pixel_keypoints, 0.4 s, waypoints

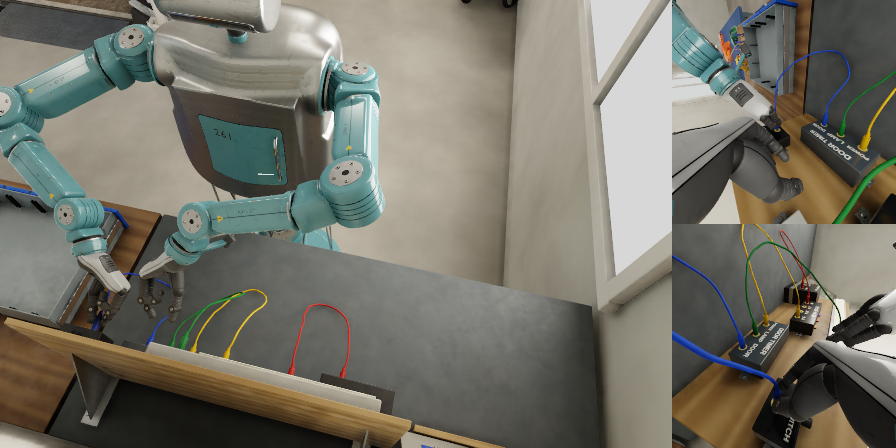R -489 198 939, -34 94 9, 93 35 -15, 1, tips 9 33 124, 16 53 126, 7 45 63. L -342 176 883, -4 99 12, 95 8 -31, 17, tips 15 -25 125, 15 -69 125, 6 -44 74. Base. Camera 1947, 0 -53 -85

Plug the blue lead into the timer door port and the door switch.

R281563497261641496268646497t504518494i503484493m500500500 L325543500334635499317631501t500500500i500500500m500500500 B500500500
